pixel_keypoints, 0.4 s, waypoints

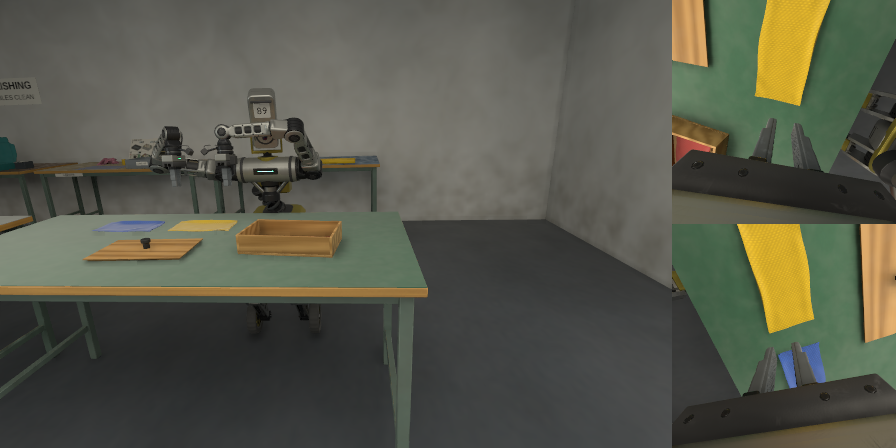R -683 -172 1550, 3 98 17, -9 18 -98, 22. L -458 -173 1529, 3 98 18, 9 -18 98, 22. Base. Camera 1230, -3 -96 -28

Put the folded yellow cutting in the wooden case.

R338399502344441503338442503 L389397503393440503390441503 B500500500
